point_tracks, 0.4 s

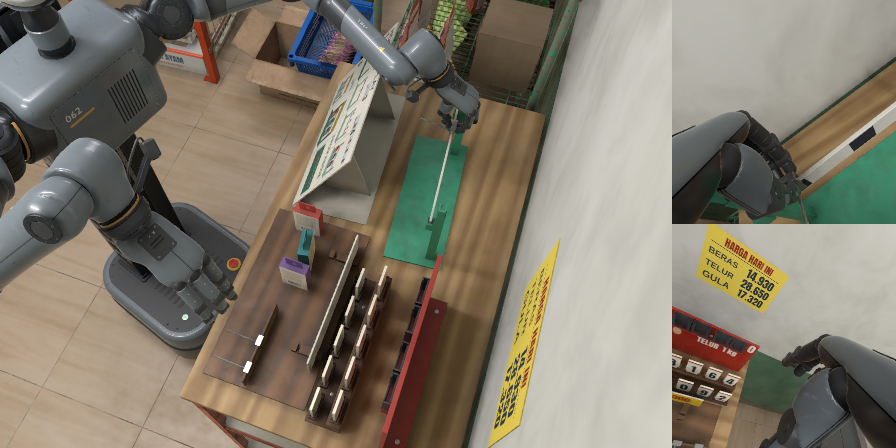R -204 76 872, 2 47 88, 79 53 -30, 96, tips 17 -13 122, 29 106 123, 6 107 125, -18 107 121. L 274 -228 1397, 1 45 90, -95 -27 14, 7, tips 16 -34 123, 24 -57 125, 6 -57 125, -14 -43 56. Camera 1323, -2 -47 -88
0: (172.3, 238.4, 0.766)
1: (165.0, 254.0, 0.889)
2: (223.3, 298.8, 0.854)
3: (0.017, -0.013, 0.122)
4: (0.029, 0.106, 0.123)
5: (0.006, 0.107, 0.125)
6: (-0.018, 0.107, 0.121)
10: (463.5, 91.0, 1.290)
11: (448.2, 122.9, 1.399)
12: (459.6, 125.7, 1.395)
13: (0.016, -0.034, 0.123)
14: (0.024, -0.057, 0.125)
15: (0.006, -0.057, 0.125)
16: (-0.014, -0.043, 0.056)

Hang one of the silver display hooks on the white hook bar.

0: (172.0, 238.3, 0.766)
1: (164.8, 254.0, 0.889)
2: (223.1, 298.7, 0.854)
10: (459.7, 92.8, 1.300)
11: (448.4, 125.5, 1.408)
12: (456.9, 127.3, 1.404)
13: (0.017, -0.048, 0.119)
14: (0.023, -0.049, 0.122)
15: (0.006, -0.049, 0.121)
